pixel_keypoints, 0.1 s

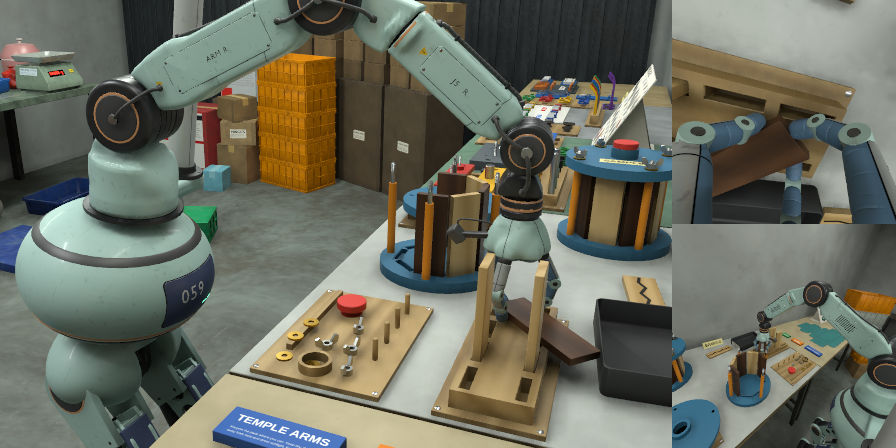R 267 127 1046, -1 94 34, 61 -26 75, 40, tips 0 -29 144, 14 6 139, -27 29 144. Base. Camera 516, 0 -94 -33

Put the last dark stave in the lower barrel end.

R680510501666628507678612496t500534481i488499496m530454473 B500500500
